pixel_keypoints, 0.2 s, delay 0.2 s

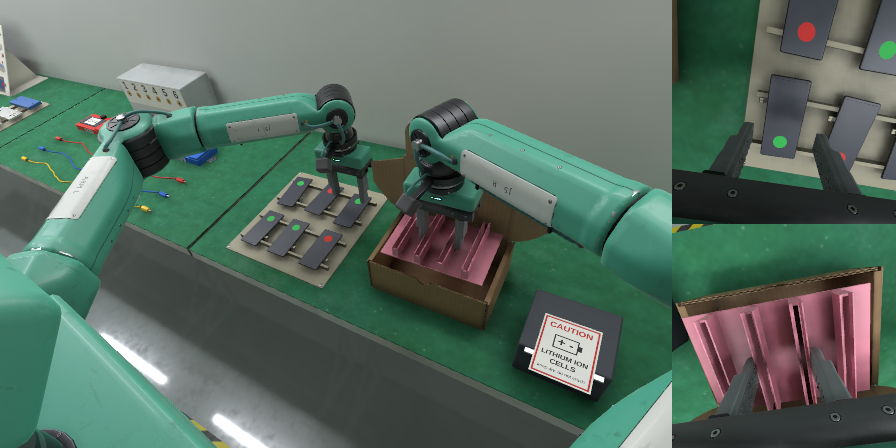R 181 21 698, 16 71 69, -84 -27 47, 51. L 30 -69 905, 16 71 69, -85 -26 46, 61. Base. Camera 1449, -16 -71 -69

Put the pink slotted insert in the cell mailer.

R605456547622541543587525538 L507404525499462522530475524 B500500500
